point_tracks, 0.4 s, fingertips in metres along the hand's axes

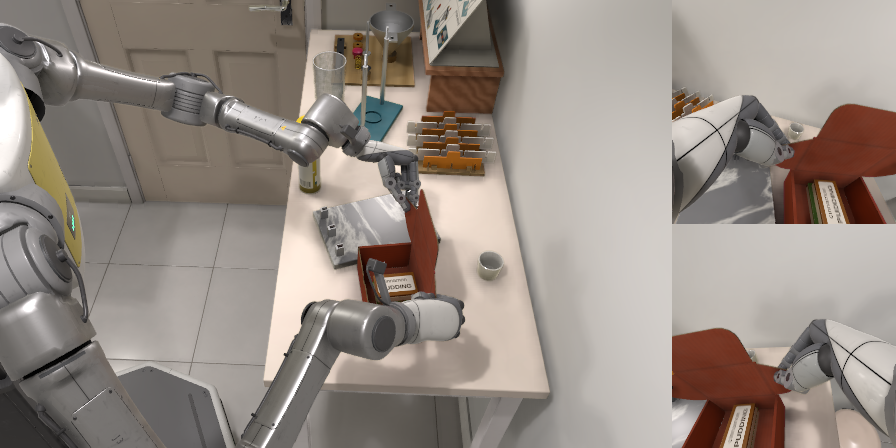R 171 130 1033, 11 -7 99, 99 12 -10, 0, tips 18 44 134, 18 57 135, 7 47 72, -11 44 63. L 144 -40 1187, 27 96 6, -92 28 -26, 0, tips 18 -45 134, 18 -58 136, 7 -47 70, -11 -45 62. Base. Camera 1011, 0 -67 -74
0: (438.3, 314.1, 0.915)
1: (428.2, 297.7, 1.034)
2: (439.9, 299.2, 1.032)
3 thumb: (0.018, 0.044, 0.134)
4 index: (0.018, 0.057, 0.135)
5 middle: (0.007, 0.047, 0.072)
6 ring: (-0.011, 0.044, 0.063)
10: (391.4, 144.3, 1.181)
11: (403.1, 204.2, 1.185)
12: (412.2, 201.5, 1.190)
13 thumb: (0.018, -0.045, 0.134)
14 index: (0.018, -0.058, 0.136)
15 middle: (0.007, -0.047, 0.070)
16 ring: (-0.011, -0.045, 0.062)
base: (0.000, 0.000, 0.000)

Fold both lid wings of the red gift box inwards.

0: (411.0, 305.6, 0.926)
1: (419.4, 292.3, 1.042)
2: (430.3, 296.5, 1.036)
3 thumb: (0.018, 0.056, 0.129)
4 index: (0.020, 0.044, 0.130)
5 middle: (0.007, 0.048, 0.068)
6 ring: (-0.011, 0.046, 0.061)
10: (374.4, 153.1, 1.163)
11: (398.1, 210.1, 1.174)
12: (405.5, 205.4, 1.183)
13 thumb: (0.019, -0.058, 0.129)
14 index: (0.020, -0.044, 0.131)
15 middle: (0.007, -0.048, 0.067)
16 ring: (-0.011, -0.046, 0.060)
